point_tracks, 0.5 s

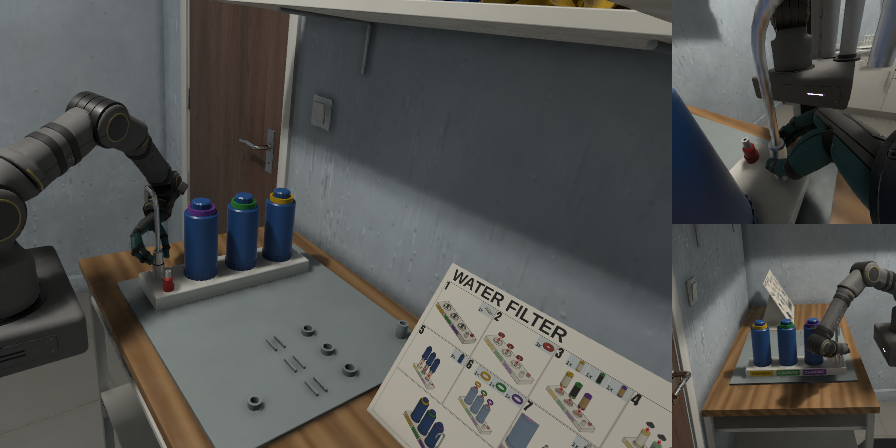R -401 71 1019, 50 84 -22, -68 22 -70, 24, tips 13 22 104, 20 57 105, 6 59 106. Base. Camera 608, 12 -91 -39
0: (135.6, 210.3, 1.046)
1: (166.1, 252.1, 1.034)
2: (147.4, 257.3, 1.004)
3: (0.013, 0.022, 0.104)
4: (0.020, 0.057, 0.105)
5: (0.006, 0.059, 0.106)
base: (0.000, 0.000, 0.000)

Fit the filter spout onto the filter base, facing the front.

0: (135.2, 201.2, 1.037)
1: (166.1, 243.3, 1.026)
2: (146.8, 248.3, 0.994)
3: (0.013, 0.021, 0.104)
5: (0.006, 0.059, 0.105)
